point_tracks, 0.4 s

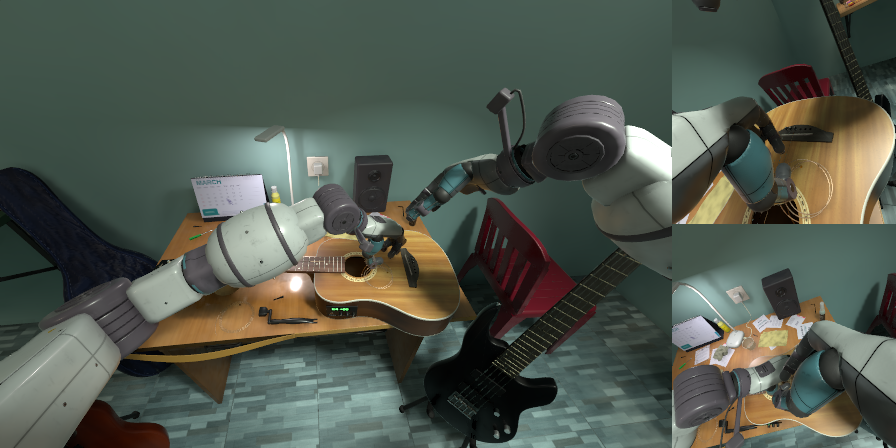R 162 -28 500, -72 58 38, 26 -28 93, 7, tips 22 39 154, 24 78 155, 8 54 93. L 136 98 676, 14 77 63, -83 44 -35, 8, tips 24 -36 133, 27 -74 134, 9 -54 92. Base. Head -6 40. Camera 637, 0 -76 -64
0: (468.6, 170.5, 0.455)
1: (414.4, 210.9, 0.488)
2: (413.9, 207.9, 0.513)
3: (0.022, 0.039, 0.154)
4: (0.024, 0.078, 0.155)
5: (0.008, 0.054, 0.093)
10: (383.7, 225.3, 0.600)
11: (380.4, 260.9, 0.671)
12: (388.1, 255.9, 0.681)
13: (0.024, -0.036, 0.133)
14: (0.027, -0.074, 0.134)
15: (0.009, -0.054, 0.092)
base: (0.000, 0.000, 0.000)
head: (-0.100, 0.700)

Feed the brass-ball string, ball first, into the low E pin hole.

4: (0.023, 0.078, 0.155)
10: (384.2, 227.8, 0.602)
11: (381.3, 262.7, 0.673)
12: (388.0, 258.3, 0.682)
13: (0.025, -0.040, 0.132)
14: (0.027, -0.072, 0.134)
head: (-0.101, 0.700)
